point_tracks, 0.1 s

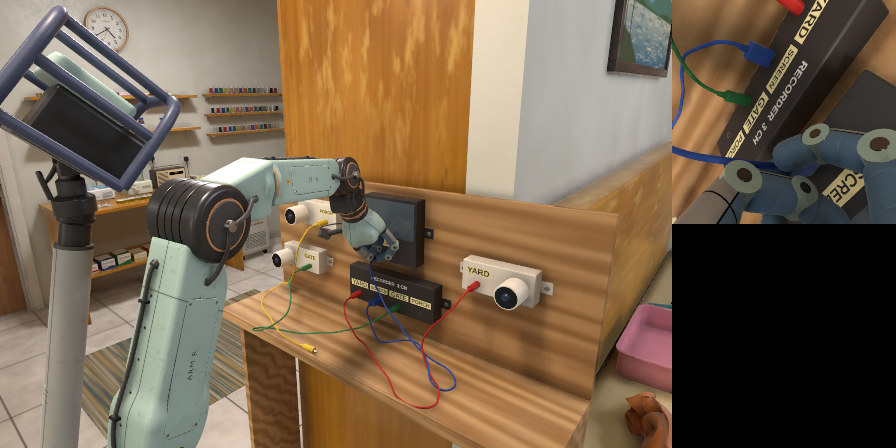R 100 83 1008, 40 70 60, 55 -70 46, 14, tips 0 28 101, 8 -3 127, -8 -3 127. Base. Camera 1393, -3 -96 -27
0: (359.8, 222.6, 0.937)
1: (374.9, 264.6, 1.000)
2: (382.3, 253.7, 1.016)
3: (0.000, 0.028, 0.101)
4: (0.008, -0.003, 0.127)
5: (-0.008, -0.003, 0.127)
base: (0.000, 0.000, 0.000)

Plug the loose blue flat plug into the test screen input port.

0: (363.7, 222.2, 0.947)
1: (378.6, 263.5, 1.011)
2: (385.5, 253.3, 1.026)
3: (0.000, 0.028, 0.102)
4: (-0.007, -0.002, 0.118)
5: (0.007, 0.000, 0.119)
